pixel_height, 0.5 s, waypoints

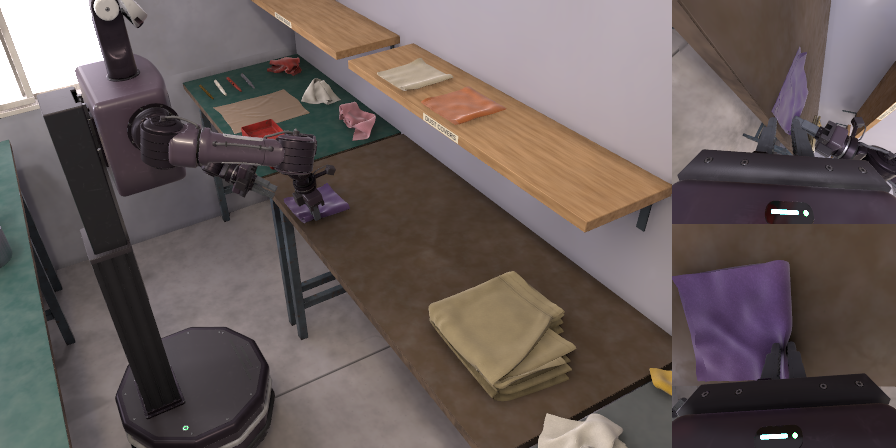R -142 1160 1624, 14 97 18, 47 9 -88, 10. L -286 1136 1734, 88 41 -24, 39 -91 -10, 20. Base. Camera 1176, -4 59 80, 100 7 0

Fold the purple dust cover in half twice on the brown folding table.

R314213016499499499497 L271190040500499500500 B500500500
